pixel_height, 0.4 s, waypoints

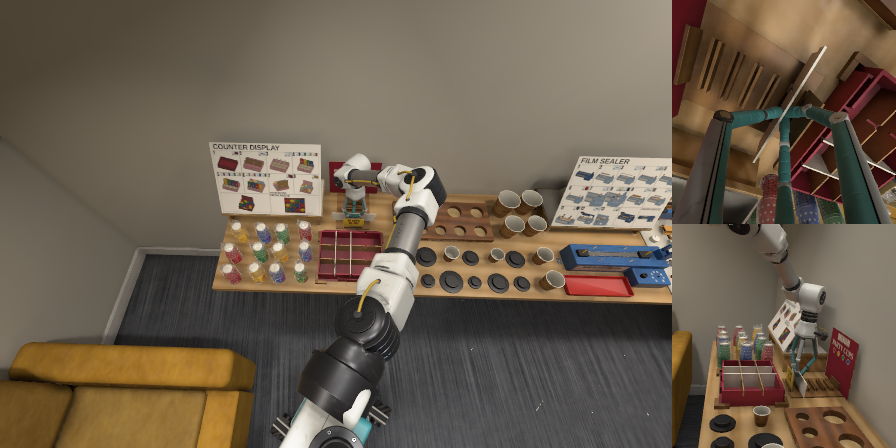R 74 1158 716, 0 100 -7, -3 -7 -100, 0, tips 0 -8 199, 5 3 199, -4 3 199. Base. Head -59 60. Camera 1212, 0 87 50, 100 0 0

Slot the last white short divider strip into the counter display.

R355211125500521499534t500524489i471483484m528482484 B500500500
